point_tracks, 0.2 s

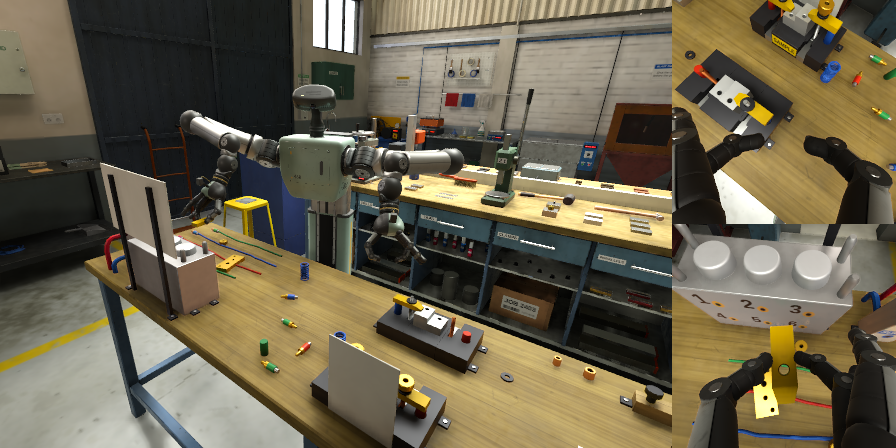R -499 -20 1300, -32 92 -22, -89 -22 40, 22, tips 0 -21 144, 23 78 145, 0 18 145, -23 85 143. L 154 114 1032, -6 97 -24, -100 -5 7, 40, tips 0 30 129, 23 -101 131, 0 -28 130, -23 -103 129. Base. Camera 655, 2 -94 -35
0: (214.9, 189.1, 1.326)
1: (206.4, 219.0, 1.292)
2: (198.2, 216.6, 1.308)
3: (0.000, -0.021, 0.144)
4: (0.023, 0.078, 0.145)
5: (0.000, 0.018, 0.145)
6: (-0.023, 0.085, 0.143)
10: (387.8, 222.2, 1.061)
11: (376.6, 260.6, 1.034)
12: (396.8, 261.7, 1.030)
13: (0.000, 0.030, 0.129)
14: (0.023, -0.101, 0.131)
15: (0.000, -0.028, 0.130)
16: (-0.023, -0.103, 0.129)
base: (0.000, 0.000, 0.000)

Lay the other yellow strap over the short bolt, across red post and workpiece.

0: (221.0, 186.6, 1.295)
1: (213.3, 217.1, 1.262)
2: (207.2, 215.9, 1.269)
3: (0.000, -0.002, 0.136)
4: (0.023, 0.079, 0.145)
5: (0.000, -0.009, 0.132)
6: (-0.023, 0.089, 0.140)
10: (387.8, 222.3, 1.061)
11: (376.6, 260.7, 1.035)
12: (396.9, 261.8, 1.030)
14: (0.023, -0.103, 0.128)
15: (0.000, -0.027, 0.131)
